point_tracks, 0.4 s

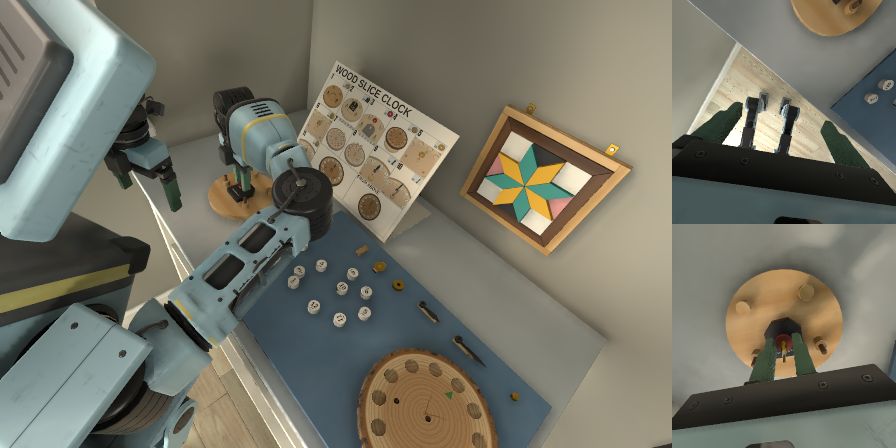R -238 -107 847, -12 68 72, 63 62 -47, 23. L -355 -60 632, -12 68 73, 91 37 -20, 110. Base. Camera 624, 12 -67 -73
0: (237.9, 141.0, 0.760)
1: (237.9, 176.6, 0.857)
2: (246.2, 186.0, 0.836)
10: (128.0, 137.6, 0.545)
11: (176.6, 204.2, 0.620)
12: (122.5, 179.9, 0.645)
base: (0.000, 0.000, 0.000)

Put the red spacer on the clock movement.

0: (238.3, 144.8, 0.767)
1: (240.4, 182.1, 0.859)
2: (244.3, 186.5, 0.850)
10: (128.1, 137.6, 0.545)
11: (176.6, 204.1, 0.620)
12: (122.5, 179.9, 0.645)
